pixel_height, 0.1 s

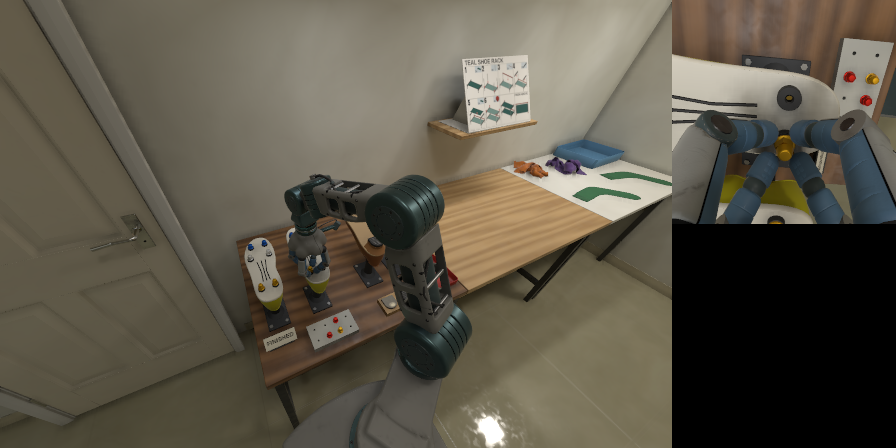R -82 596 505, 0 100 0, -26 0 -96, 21, tips 0 -20 158, 20 0 157, 0 20 157, -20 0 157. Base. Camera 795, 0 64 77, 100 0 0

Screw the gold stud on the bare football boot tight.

R309266200500443500501t500500500i500500500m500499500r500500500 B500500500
